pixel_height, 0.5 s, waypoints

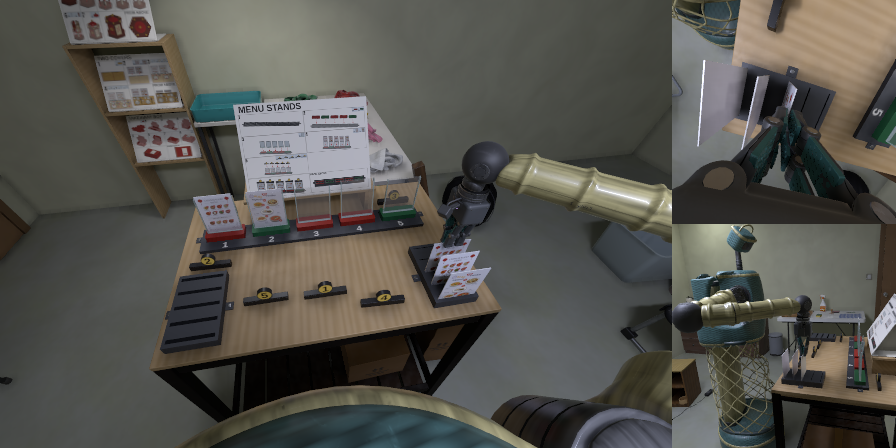R 308 544 506, 0 100 0, -17 0 98, 5. Base. Head -19 44. Camera 672, 0 69 72, 100 0 0

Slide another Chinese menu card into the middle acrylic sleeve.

R454234143500500500496
